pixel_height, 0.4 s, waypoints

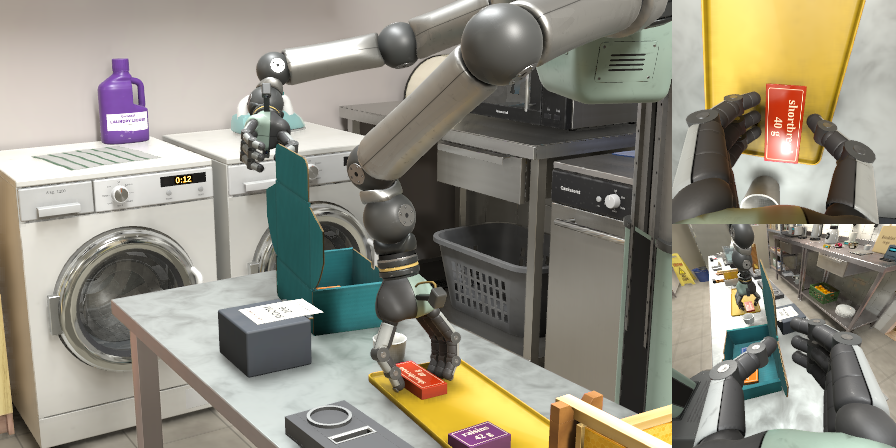R -130 317 1757, 9 30 -95, -99 -7 -12, 16, tips 0 -17 145, 23 16 146, 0 16 146, -23 16 146. L 115 559 1289, 18 97 -19, -89 7 -46, 54, tips 0 37 145, 23 -35 147, 0 -35 147, -23 -35 146. Base. Camera 584, 0 25 97, 100 1 0

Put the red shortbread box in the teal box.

R268155267500500500501t500500500i500500500m500500500r500500500 L418373024500500500478t500491500i500509500m500509500r500508500 B500500500
